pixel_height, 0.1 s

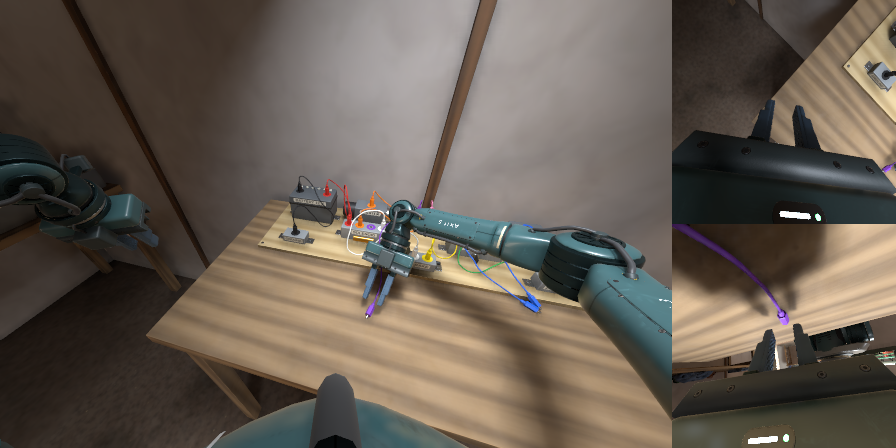R 90 464 313, -36 72 -59, 86 1 -51, 26. L -379 296 322, -11 90 42, 96 -1 26, 26. Base. Head 0 38. Camera 505, 0 62 79, 100 0 0

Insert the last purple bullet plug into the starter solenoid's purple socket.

R372298037499499500500 B500500500
